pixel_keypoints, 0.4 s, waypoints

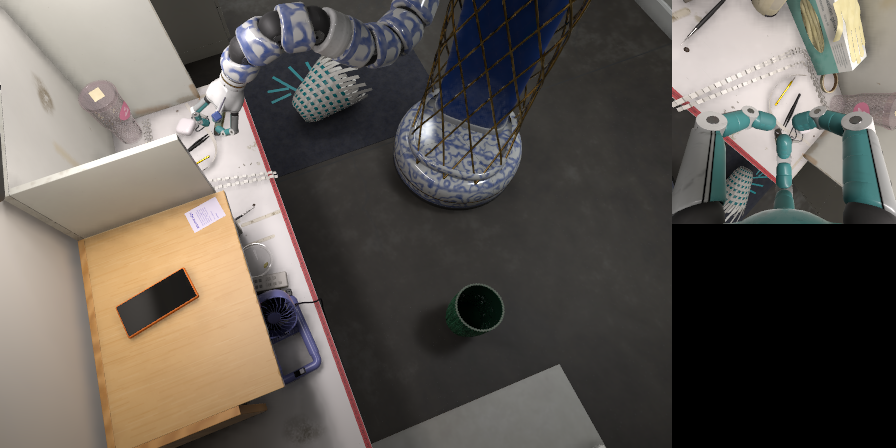R -315 -251 1072, -50 50 71, -69 -72 2, 21, tips 0 -18 132, 16 9 132, -16 9 132. Camera 1821, -4 -38 -92

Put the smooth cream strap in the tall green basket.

R400338579390390573380374574t500499500i500500500m500500500
